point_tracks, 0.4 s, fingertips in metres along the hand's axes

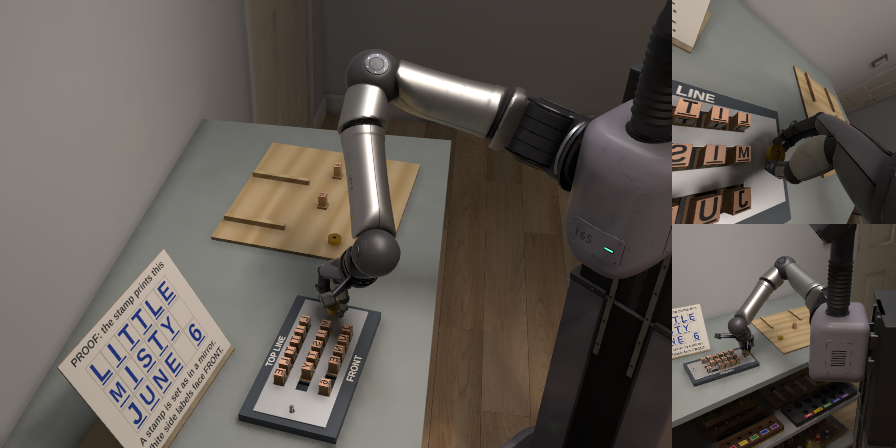R -3 136 1308, 0 80 61, -52 -52 68, 19, tips 11 22 104, 20 54 105, 5 54 105, -8 36 47. Base. Camera 935, 0 -80 -61
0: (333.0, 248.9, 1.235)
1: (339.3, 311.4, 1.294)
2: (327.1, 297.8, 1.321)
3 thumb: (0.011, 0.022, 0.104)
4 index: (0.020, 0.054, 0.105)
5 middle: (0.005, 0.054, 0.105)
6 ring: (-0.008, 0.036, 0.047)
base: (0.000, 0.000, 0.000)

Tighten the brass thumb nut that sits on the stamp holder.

0: (333.8, 248.5, 1.235)
1: (337.4, 308.5, 1.300)
2: (330.4, 299.8, 1.316)
3 thumb: (0.014, 0.032, 0.103)
4 index: (0.019, 0.050, 0.104)
5 middle: (0.005, 0.050, 0.103)
6 ring: (-0.008, 0.035, 0.047)
